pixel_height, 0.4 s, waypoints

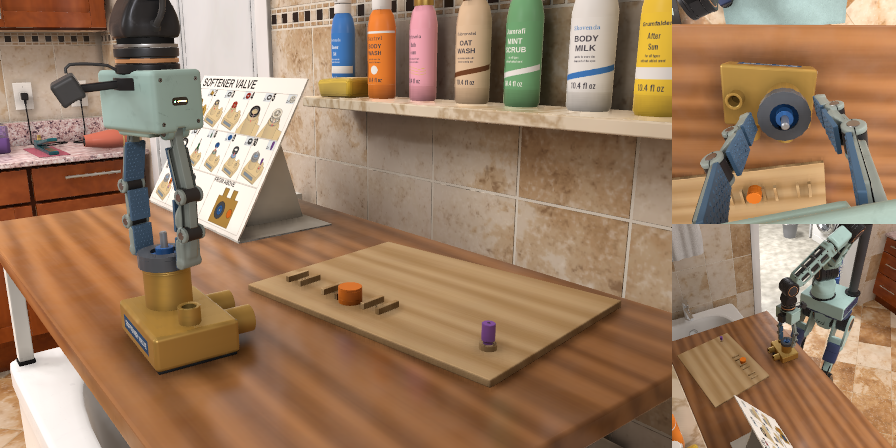R -191 192 677, 0 100 1, -78 -1 63, 70. Base. Camera 302, 0 25 97, 100 2 0

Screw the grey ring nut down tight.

R163239113501415498500 B500500500
